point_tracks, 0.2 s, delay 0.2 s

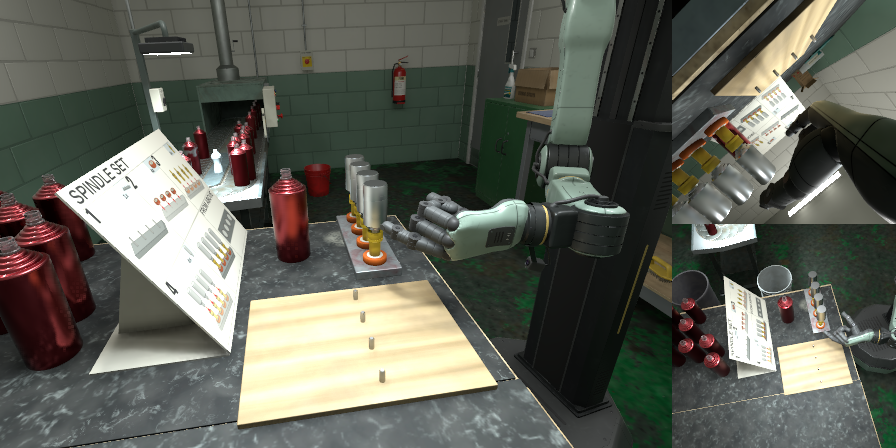R 132 -17 633, -68 -39 62, -73 41 -54, 70, tips 19 -4 149, 19 116 150, 8 53 90, -13 48 79. Base. Camera 391, -4 -91 -41
0: (478.6, 243.3, 0.559)
1: (429.1, 202.5, 0.657)
2: (396.1, 223.8, 0.609)
3: (0.019, -0.004, 0.149)
4: (0.019, 0.116, 0.150)
5: (0.008, 0.053, 0.090)
6: (-0.013, 0.048, 0.079)
base: (0.000, 0.000, 0.000)

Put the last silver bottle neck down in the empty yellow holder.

0: (478.7, 241.6, 0.558)
1: (431.3, 199.7, 0.659)
2: (393.7, 223.7, 0.604)
3: (0.019, -0.013, 0.148)
4: (0.019, 0.125, 0.149)
5: (0.008, 0.053, 0.089)
